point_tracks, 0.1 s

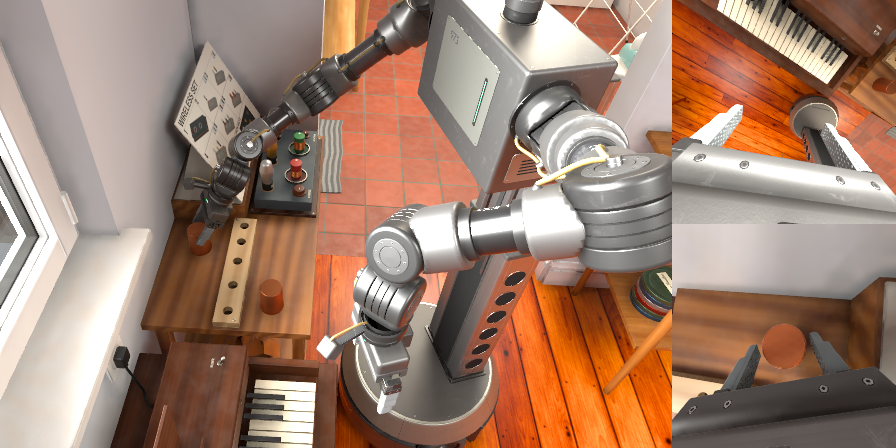R -368 17 1484, -53 68 51, -28 -71 64, 70. L 56 228 857, -6 69 73, -28 -71 65, 110. Base. Camera 1941, 6 -69 -73
0: (217.1, 198.3, 1.422)
1: (200.6, 241.6, 1.455)
2: (196.4, 217.6, 1.512)
10: (380.4, 327.3, 0.769)
11: (358.1, 334.5, 0.899)
12: (385.3, 408.4, 0.815)
base: (0.000, 0.000, 0.000)

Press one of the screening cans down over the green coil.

0: (214.3, 203.3, 1.433)
1: (198.3, 246.5, 1.465)
2: (193.3, 222.7, 1.522)
10: (380.7, 327.4, 0.769)
11: (358.3, 334.5, 0.898)
12: (385.5, 408.4, 0.815)
